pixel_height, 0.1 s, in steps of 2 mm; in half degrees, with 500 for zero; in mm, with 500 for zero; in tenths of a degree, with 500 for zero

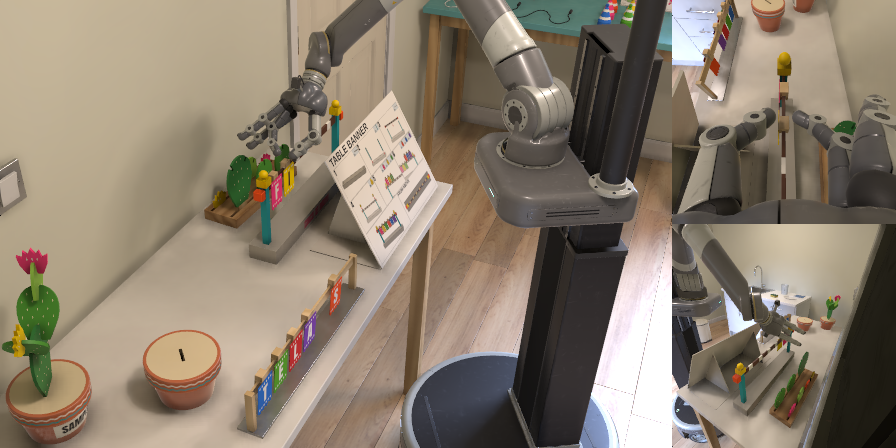R -114 963 1744, -33 64 -69, -90 0 43, 22, tips 0 -23 175, 30 109 170, 0 22 177, -30 111 168. Base. Camera 2001, 0 56 83, 100 -1 0

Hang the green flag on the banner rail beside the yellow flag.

R284143534500497497503t500498500i500514489m500501500r500511491 B500500500
